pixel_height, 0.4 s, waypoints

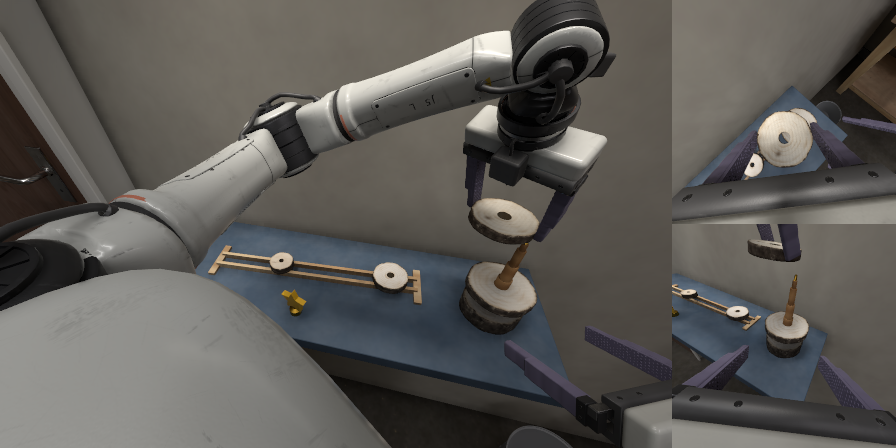R 329 418 217, -15 53 83, 98 0 17, 128. L 264 276 354, 31 91 27, 64 1 -77, 96. Base. Head 49 40. Camera 515, 0 64 77, 100 0 0

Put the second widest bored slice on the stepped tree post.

R554343098500500500500 L536222230500501499490 B500500500
